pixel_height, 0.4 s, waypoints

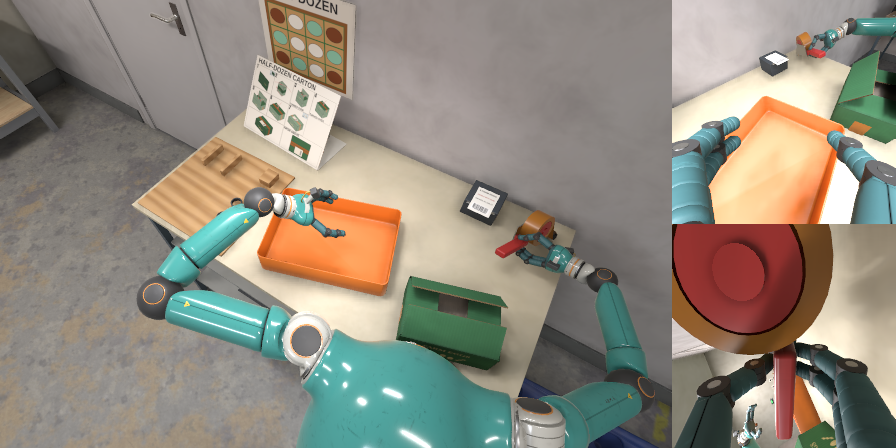R 583 1024 627, -64 29 71, 2 93 -36, 16, tips 0 -16 145, 12 17 147, -12 16 146. L -6 851 611, 78 58 24, 23 10 -97, 95, tips 0 57 145, 12 -56 146, -12 -56 146. Base. Camera 1117, 0 83 56, 100 1 0

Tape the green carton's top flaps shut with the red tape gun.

R520241095502501500485t500527486i500475489m500479491 L335214266500500500501t500500500i500500500m500500500 B500500500
